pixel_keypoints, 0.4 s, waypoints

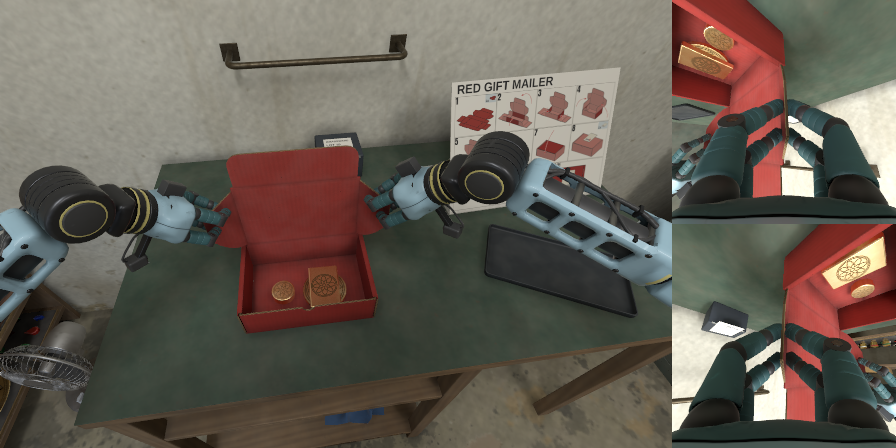R 76 -35 587, -52 15 84, -60 63 -49, 0, tips 18 -6 130, 19 7 130, -19 7 131, -19 -6 130. L -204 -7 563, 40 7 92, -78 -50 37, 0, tips 19 7 130, 19 -6 130, -19 -7 130, -19 6 131. Base. Camera 594, 0 -67 -74

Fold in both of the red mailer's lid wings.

R565490451535484479522488482t500518490i500474483m500473483r500525484 L353520467390505484401506492t500482490i500525484m500526484r500474483 B500500500
